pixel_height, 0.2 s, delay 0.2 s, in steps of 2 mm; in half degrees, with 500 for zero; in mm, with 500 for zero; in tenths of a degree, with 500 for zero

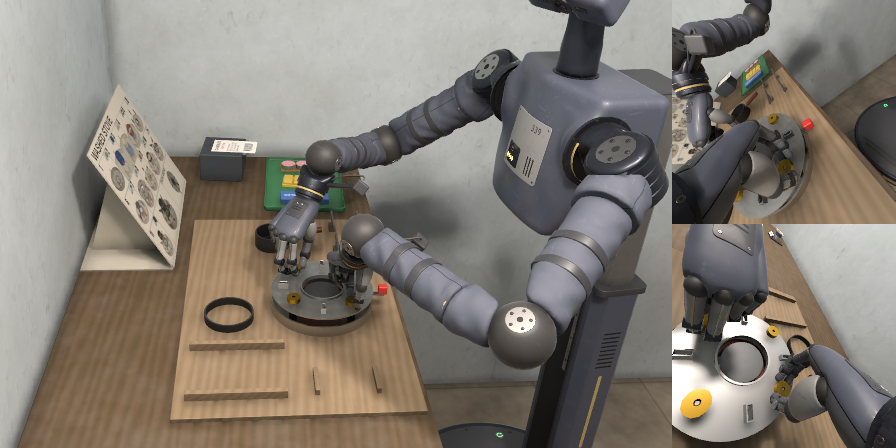R -36 804 1275, 0 100 0, -54 0 -84, 19, tips 18 31 124, 24 62 125, 5 67 126, -10 42 57, -22 42 52. L 80 804 1172, 0 100 0, 11 0 -99, 19, tips 17 -29 125, 24 -61 124, 7 -64 125, -10 -43 56, -22 -42 51. Base. Camera 1732, 3 48 87, 100 -5 0

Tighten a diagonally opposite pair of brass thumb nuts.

R294264464500417500507t498498500i500503501m501500500r500499507l501498507 L355296464500416500508t498501499i500495501m499497500r500502507l501502507 B500500500
